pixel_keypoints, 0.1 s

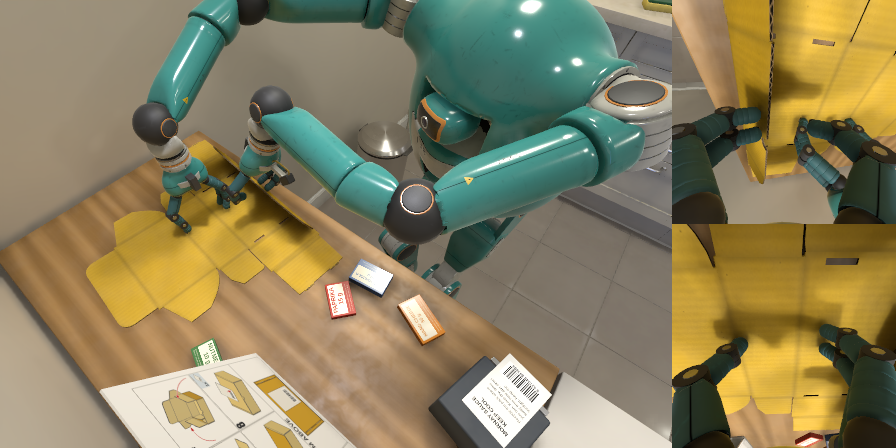R -293 -23 807, 9 64 76, 67 -60 43, 80, tips 0 -50 145, 12 47 147, -12 48 147. L -181 -69 791, -31 54 78, -64 49 -59, 45, tips 0 32 129, 12 -30 130, -12 -30 130. Base. Camera 655, 1 -60 -80

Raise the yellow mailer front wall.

R349426515350507509389466514t500500500i500502501m500500500 L424397500406462503426444498t500500500i500503499m500500501 B500500500
